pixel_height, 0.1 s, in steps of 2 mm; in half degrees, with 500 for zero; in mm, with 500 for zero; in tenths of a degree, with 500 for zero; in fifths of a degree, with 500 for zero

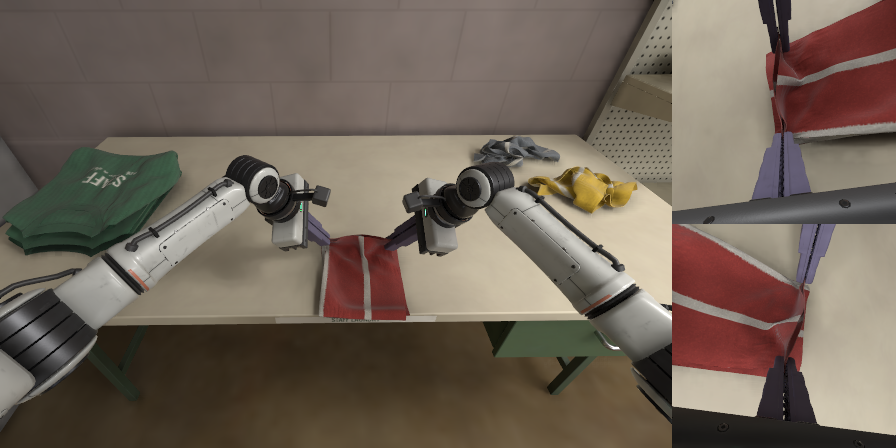R 118 477 505, -38 83 40, -1 -44 90, 3. L -28 475 517, 37 83 41, 1 44 -90, 2. Base. Head 0 40. Camera 1334, 0 64 77, 100 0 0

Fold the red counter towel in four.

R391242429499500500519 L322238429500500500520 E500500
